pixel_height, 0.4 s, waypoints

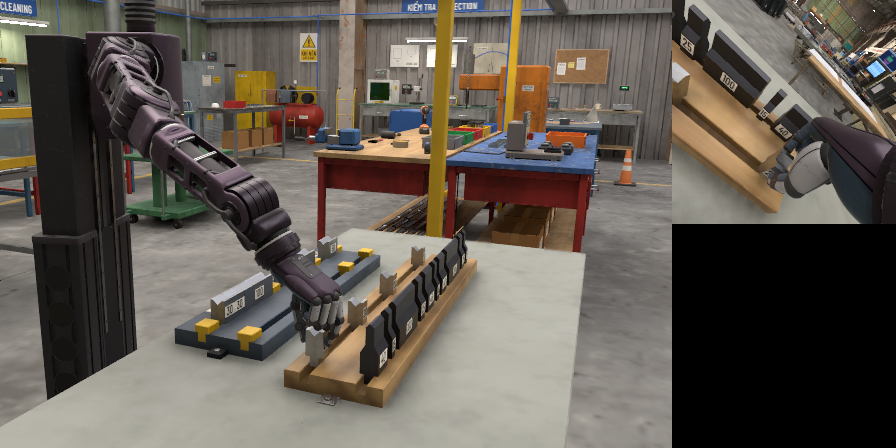R -20 341 809, -1 100 0, 92 1 -38, 12, tips 13 22 104, 13 56 105, 5 38 53, -8 35 47, -19 35 43. Base. Camera 404, 0 22 98, 100 -2 0

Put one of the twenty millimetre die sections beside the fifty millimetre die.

R316326077501500501488t501514496i502487496m500500500r500500500l500500500 B500500500
